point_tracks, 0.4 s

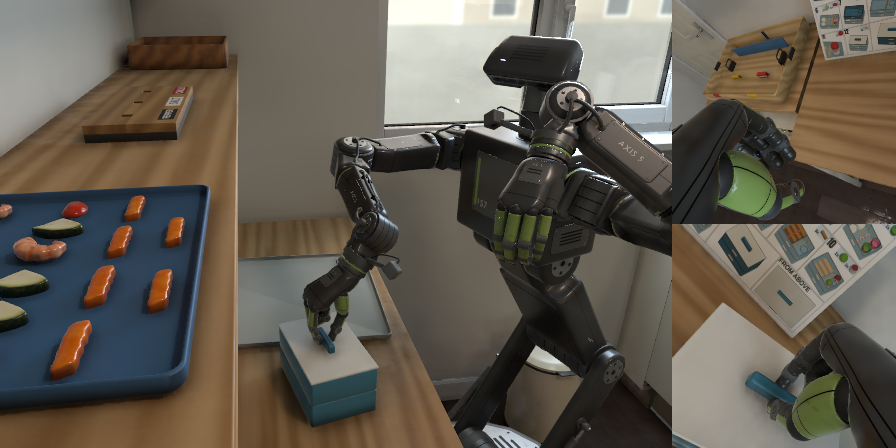R -19 215 1073, -2 92 39, -92 13 -37, 1, tips 15 36 124, 16 58 125, 7 45 63, -10 43 56, -22 42 50. L 261 39 837, 1 92 40, 62 -32 72, 18, tips 15 -30 125, 21 -63 125, 5 -63 125, -12 -63 122, -27 -66 109. Base. Camera 740, 0 -92 -40
0: (325.9, 280.3, 1.027)
1: (329.8, 334.8, 1.077)
2: (319.8, 337.1, 1.069)
3: (0.015, 0.036, 0.124)
4: (0.016, 0.058, 0.125)
5: (0.007, 0.045, 0.063)
6: (-0.010, 0.043, 0.056)
7: (-0.022, 0.042, 0.050)
10: (520.9, 172.1, 0.789)
11: (516.0, 244.6, 0.850)
12: (505.7, 253.7, 0.823)
13: (0.015, -0.030, 0.125)
14: (0.021, -0.063, 0.125)
15: (0.005, -0.063, 0.125)
16: (-0.012, -0.063, 0.122)
17: (-0.027, -0.066, 0.109)
base: (0.000, 0.000, 0.000)

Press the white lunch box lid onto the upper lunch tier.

0: (325.5, 280.9, 1.027)
1: (330.4, 335.1, 1.078)
2: (318.6, 337.8, 1.069)
3: (0.015, 0.032, 0.124)
4: (0.016, 0.062, 0.125)
6: (-0.010, 0.043, 0.055)
10: (520.7, 171.9, 0.789)
11: (515.9, 244.5, 0.851)
12: (505.6, 253.5, 0.823)
